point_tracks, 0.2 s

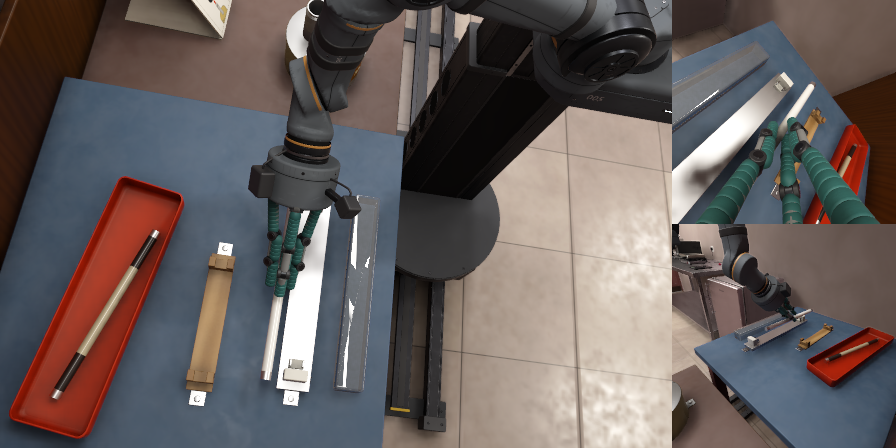R -82 87 836, -20 90 38, 5 40 -92, 18. Camera 1754, 16 -33 -93
0: (294.1, 207.7, 0.790)
1: (280.4, 274.7, 0.854)
2: (279.4, 287.4, 0.818)

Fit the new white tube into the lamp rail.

0: (318.1, 201.1, 0.805)
1: (304.3, 267.9, 0.867)
2: (304.3, 278.8, 0.837)
